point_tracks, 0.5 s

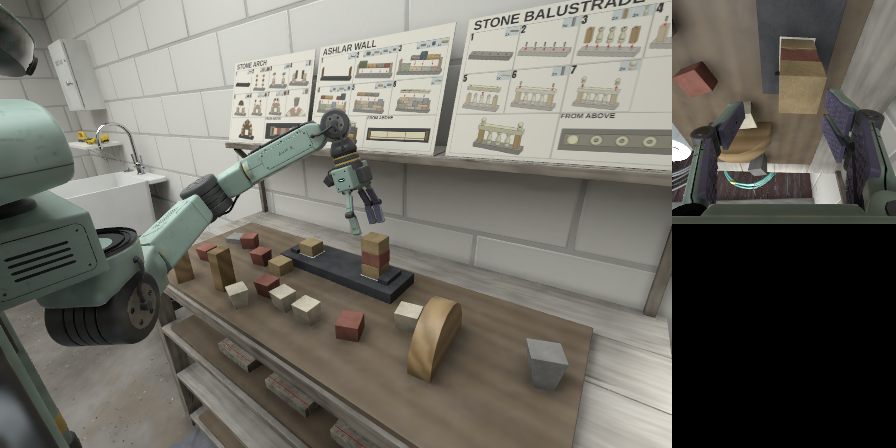R 75 -2 813, 30 94 16, 61 -32 72, 77. Base. Camera 498, -7 -93 -37
0: (351.0, 175.5, 0.794)
1: (354.2, 228.7, 0.779)
2: (375.6, 216.2, 0.848)
base: (0.000, 0.000, 0.000)

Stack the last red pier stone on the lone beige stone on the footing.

0: (345.0, 203.6, 0.691)
1: (345.1, 265.5, 0.685)
2: (363.1, 247.0, 0.764)
